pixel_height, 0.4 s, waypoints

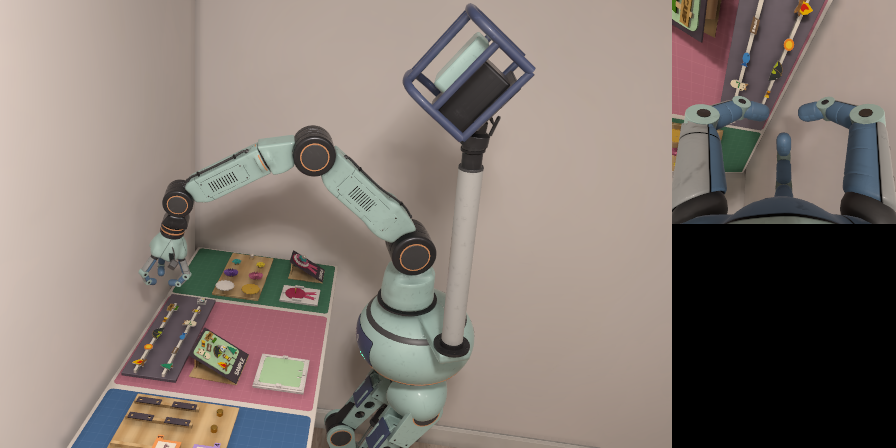R -372 812 1243, -20 98 1, -97 -20 15, 36, tips 0 -26 133, 23 13 132, -23 13 132. Base. Camera 1004, 5 43 90, 99 -11 0

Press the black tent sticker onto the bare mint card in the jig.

R161288169500500499501t500500500i500500500m500500500 B500500500
